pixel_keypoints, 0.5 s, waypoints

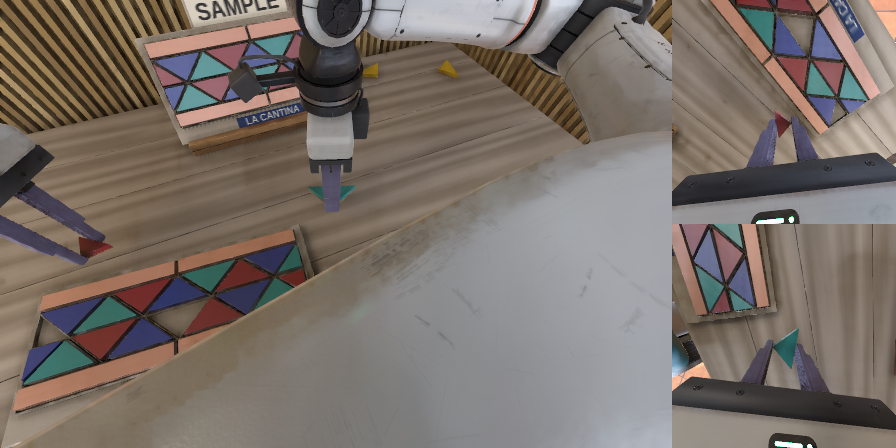R -7 -52 431, 0 51 86, -3 -86 51, 40. L -369 32 381, 0 52 86, -23 83 -50, 27. Base. Camera 1264, 0 -52 -86

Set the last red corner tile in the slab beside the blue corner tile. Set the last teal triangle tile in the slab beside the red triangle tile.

R356485289396565364396545322 L107552351194617410208597377 B500500500
